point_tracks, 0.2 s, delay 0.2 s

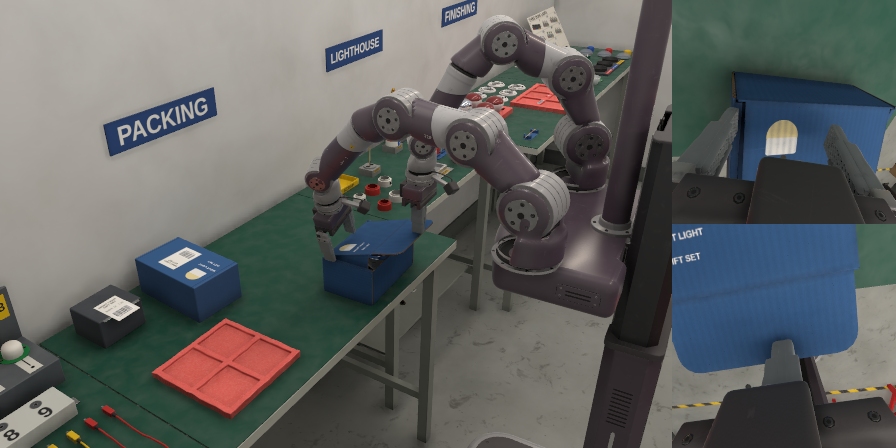R 201 8 1543, 3 88 47, 52 -42 74, 0. L 10 45 1583, 19 71 68, 49 -67 56, 93. Base. Camera 911, -3 -88 -47
0: (419.1, 181.4, 1.486)
1: (415.6, 227.8, 1.535)
2: (419.1, 224.4, 1.550)
10: (329.4, 206.3, 1.501)
11: (349.6, 225.9, 1.614)
12: (327.8, 256.7, 1.551)
base: (0.000, 0.000, 0.000)

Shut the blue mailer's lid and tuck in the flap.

0: (421.4, 196.2, 1.499)
1: (417.8, 241.8, 1.549)
2: (421.3, 238.3, 1.564)
10: (329.1, 210.3, 1.504)
11: (349.9, 228.7, 1.618)
12: (327.7, 260.3, 1.556)
